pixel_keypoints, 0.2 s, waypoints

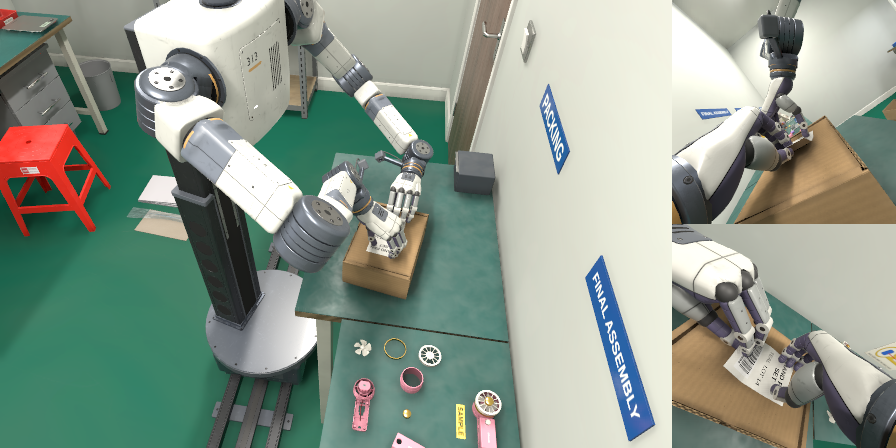R 122 49 1138, 2 69 73, 94 22 -24, 36, tips 14 22 124, 21 72 125, 4 73 125, -13 73 122, -28 75 109. L 146 -11 1178, -25 97 3, 22 3 97, 0, tips 15 -42 124, 21 -53 125, 4 -54 125, -12 -50 120, -28 -50 110. Base. Camera 965, 1 -68 -73

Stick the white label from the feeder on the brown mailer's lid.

R550480503536526503557533503t504500500i500499500m500500500r500500500l500500500 L566426500555493500555492500t500497499i500502499m500501500r500501500l500500500 B500500500
